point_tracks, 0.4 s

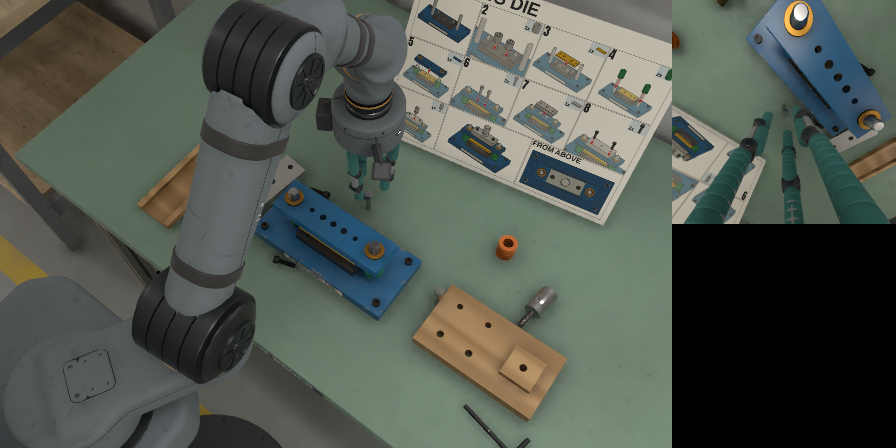R 52 -68 1039, 4 48 88, -61 71 -36, 36. Camera 970, -4 -48 -88
0: (367.5, 135.3, 0.934)
1: (377.8, 168.6, 1.049)
2: (357.0, 192.4, 1.030)

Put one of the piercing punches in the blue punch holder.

0: (366.7, 147.3, 0.964)
1: (376.8, 178.4, 1.079)
2: (356.6, 201.7, 1.059)
